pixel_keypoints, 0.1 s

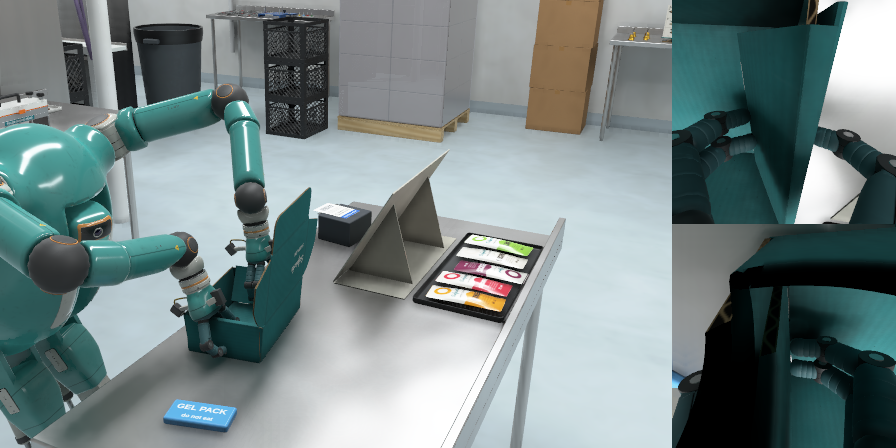R -224 264 1443, 38 91 17, 30 -29 91, 8, tips 0 -12 128, 12 13 129, -12 12 131. L -160 165 1646, 14 95 27, 30 -30 91, 52, tips 0 33 129, 12 -39 140, -12 -33 132. Base. Camera 797, 1 -93 -37

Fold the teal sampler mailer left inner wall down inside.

R366618503388698503393692499t500501500i500500500m500498499 L423535500437596501427615506t500498500i500501500m500500500 B500500500
